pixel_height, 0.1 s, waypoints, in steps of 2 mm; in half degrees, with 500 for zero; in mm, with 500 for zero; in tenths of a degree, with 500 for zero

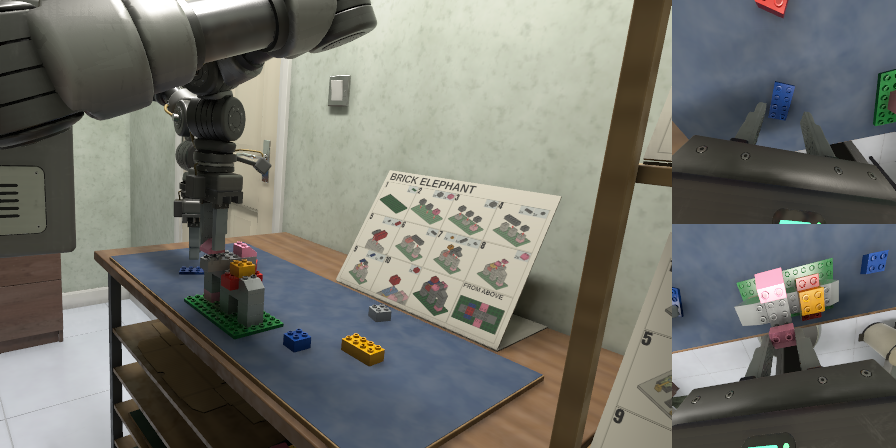R -198 201 781, 0 100 0, 67 0 -75, 31. L -293 283 1002, 0 100 0, 21 0 -98, 50. Base. Camera 1127, 2 19 98, 100 -8 0

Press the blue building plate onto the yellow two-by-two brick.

R212239463501502501469 L194249422500500500499 B500500500
